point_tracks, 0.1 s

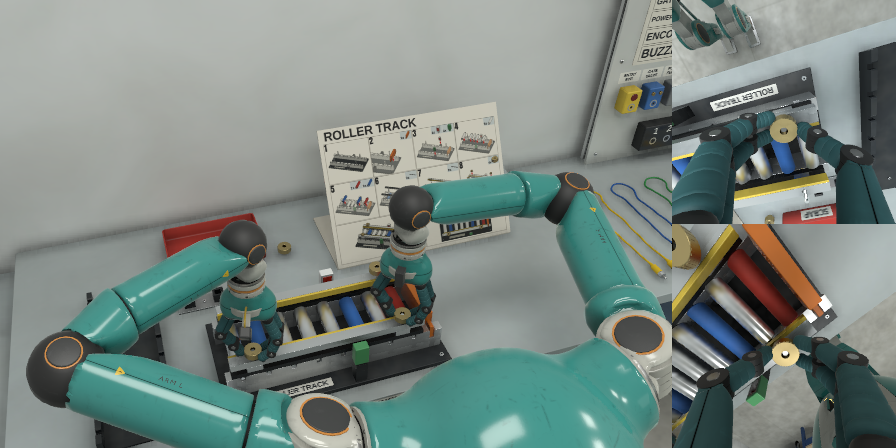R 119 158 1237, 0 79 62, 94 22 -28, 22, tips 0 -20 145, 12 18 146, -12 20 146. L -142 213 1168, -1 78 62, -100 -2 0, 22, tips 0 22 145, 12 -17 146, -12 -18 146. Base. Camera 1003, 0 -78 -62
0: (405.4, 260.8, 1.163)
1: (389.8, 307.8, 1.243)
2: (412.1, 313.8, 1.232)
3: (0.000, -0.020, 0.145)
4: (0.012, 0.018, 0.146)
5: (-0.012, 0.020, 0.146)
10: (246.9, 297.7, 1.093)
11: (239.1, 347.7, 1.168)
12: (263.9, 348.1, 1.168)
13: (0.000, 0.022, 0.145)
14: (0.012, -0.017, 0.146)
15: (-0.012, -0.018, 0.146)
base: (0.000, 0.000, 0.000)

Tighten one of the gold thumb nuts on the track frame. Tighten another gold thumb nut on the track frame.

0: (405.2, 261.2, 1.162)
1: (395.4, 307.2, 1.244)
2: (405.9, 315.2, 1.229)
3: (0.000, -0.010, 0.142)
4: (0.012, 0.011, 0.144)
5: (-0.012, 0.013, 0.144)
10: (247.6, 297.2, 1.092)
11: (245.4, 344.7, 1.172)
12: (258.9, 350.7, 1.162)
13: (0.000, 0.012, 0.142)
14: (0.012, -0.014, 0.144)
15: (-0.012, -0.012, 0.144)
